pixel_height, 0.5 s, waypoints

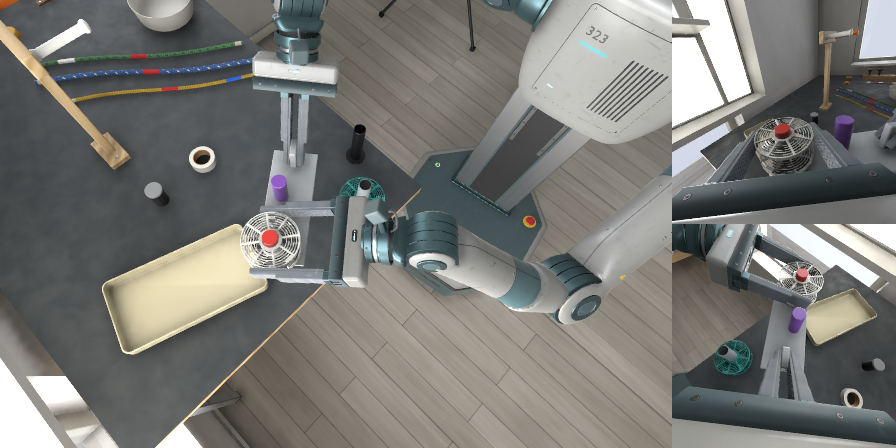R -47 631 365, -5 83 -55, -100 0 10, 12. L -87 616 201, -95 30 9, 9 0 100, 91. Camera 796, 4 93 35, 100 -4 0

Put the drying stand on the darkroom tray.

R293155165499500500488 L264241177500500500521
